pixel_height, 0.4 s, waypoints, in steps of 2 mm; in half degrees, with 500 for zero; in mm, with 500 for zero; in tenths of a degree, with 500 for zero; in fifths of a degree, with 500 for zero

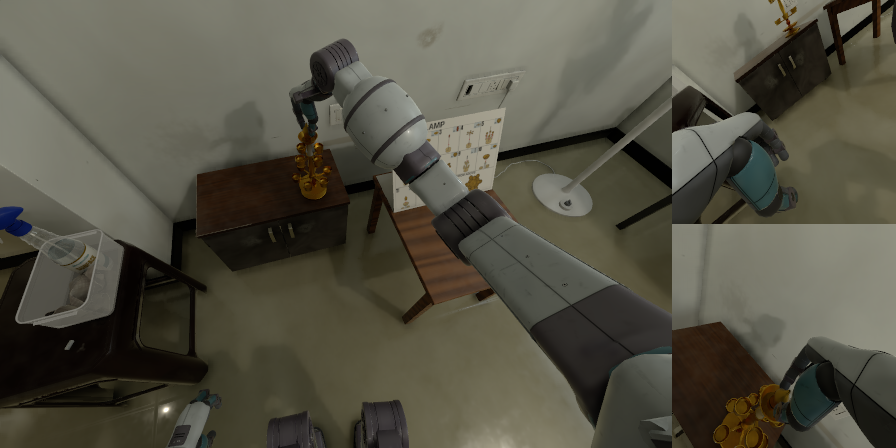R -88 508 667, 0 100 1, -58 -1 82, 10, tips 20 37 153, 25 80 155, 9 56 87. L -339 878 -88, 0 100 -1, 12 -1 -99, 45, tips 21 -25 153, 30 -91 154, 6 -91 154. Base. Head -7 58. Camera 1214, 0 85 53, 100 0 0

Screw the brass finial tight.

R306126353500500500508t497495500i504505500m500500500 L211419168500500500501t500500500 B500500500 E501500
